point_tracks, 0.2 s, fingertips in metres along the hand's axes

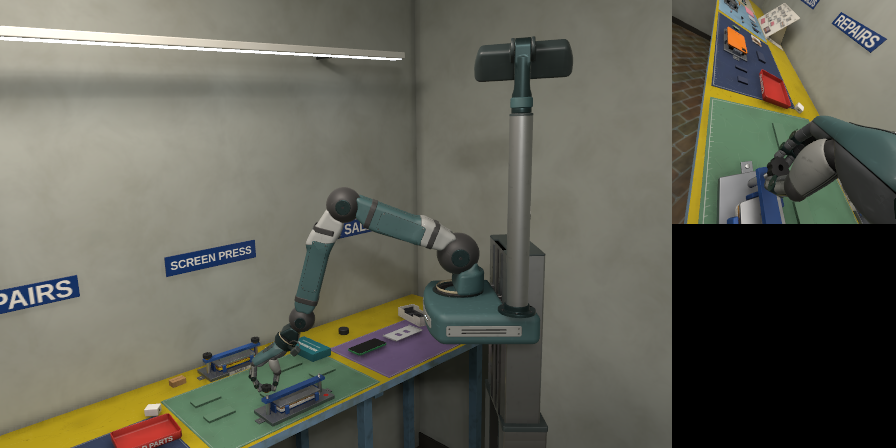R -207 482 1607, 3 98 19, -100 1 9, 23, tips 16 26 125, 22 64 126, 5 64 125. Base. Camera 871, -4 -98 -19
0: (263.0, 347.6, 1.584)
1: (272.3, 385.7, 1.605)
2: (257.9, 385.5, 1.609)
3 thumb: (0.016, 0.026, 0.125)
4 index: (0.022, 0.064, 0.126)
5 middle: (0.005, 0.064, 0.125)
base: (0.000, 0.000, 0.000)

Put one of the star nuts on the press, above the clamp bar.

0: (263.2, 349.5, 1.585)
1: (270.0, 387.5, 1.607)
2: (260.5, 387.3, 1.610)
3 thumb: (0.018, 0.043, 0.120)
4 index: (0.020, 0.051, 0.121)
5 middle: (0.004, 0.060, 0.123)
